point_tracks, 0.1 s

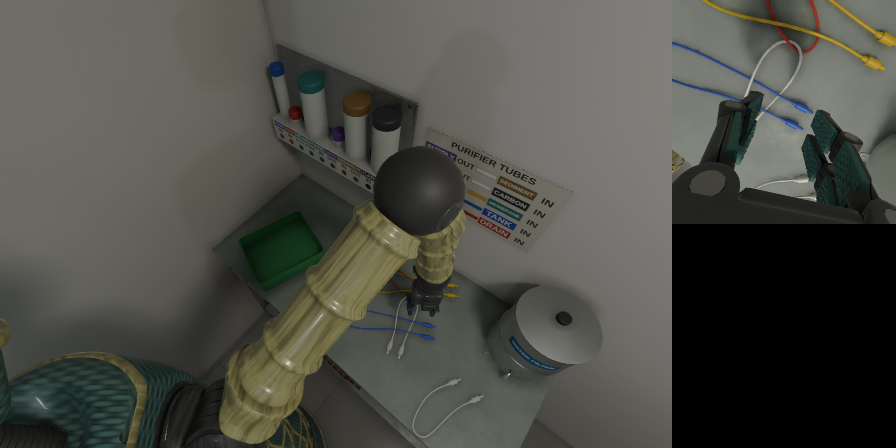R 268 260 1049, 7 56 82, 99 2 -10, 55. Base. Camera 1174, -7 -56 -82
0: (425.9, 290.6, 0.950)
1: (407.9, 305.0, 1.053)
2: (432.2, 306.1, 1.045)
base: (0.000, 0.000, 0.000)

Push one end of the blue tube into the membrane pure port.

0: (425.7, 292.9, 0.952)
1: (411.9, 306.1, 1.055)
2: (428.0, 309.2, 1.046)
